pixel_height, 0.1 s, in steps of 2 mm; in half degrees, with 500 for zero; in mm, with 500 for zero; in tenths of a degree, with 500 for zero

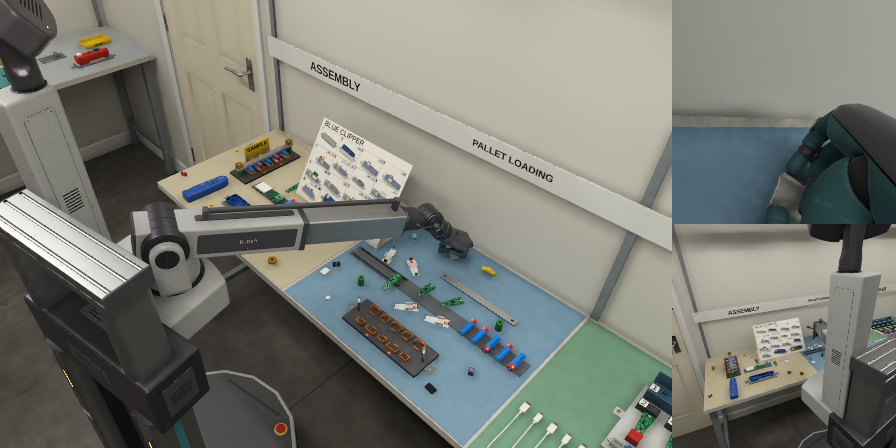R 377 1242 1321, -1 98 17, 100 1 5, 13, tips 17 25 104, 17 70 105, 6 36 86, -9 31 78, -18 32 70. Base. Camera 2065, -1 65 76, 100 1 0

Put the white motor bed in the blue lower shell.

R453251411500500500495t501503500i501497500m500500501r499500500l500500501 B500500500
